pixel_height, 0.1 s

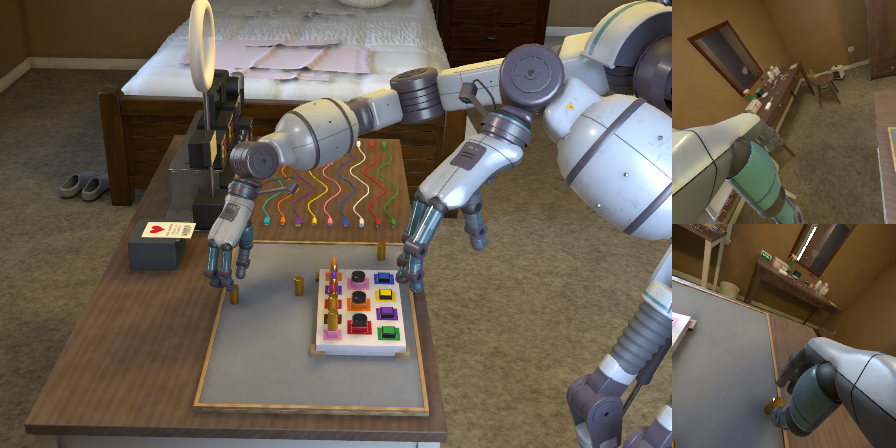R -205 888 1468, -1 100 0, -50 -1 -86, 31, tips 22 33 153, 33 84 154, 9 84 154. L 155 530 937, 0 100 0, 74 0 67, 119, tips 22 14 152, 30 -130 154, 6 -130 154. Camera 962, 1 46 89, 100 -2 0

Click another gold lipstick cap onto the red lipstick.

R232281059500500500499t500500500i500500500m500499500 L444255432
